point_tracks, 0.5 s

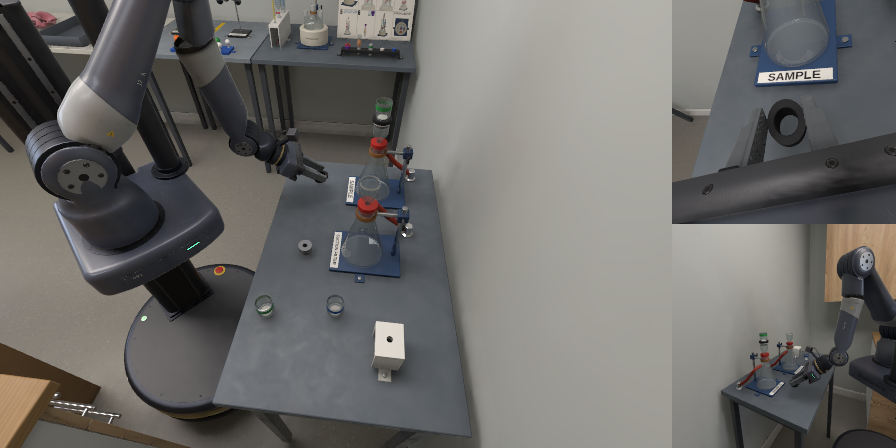R -44 -145 860, 79 29 54, 17 75 -64, 36. Camera 627, 1 -66 -75
0: (281.7, 154.3, 0.796)
1: (318.1, 165.4, 0.878)
2: (320.8, 178.0, 0.842)

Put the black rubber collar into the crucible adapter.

0: (288.4, 131.0, 0.684)
1: (331.8, 150.4, 0.755)
2: (331.4, 164.3, 0.720)
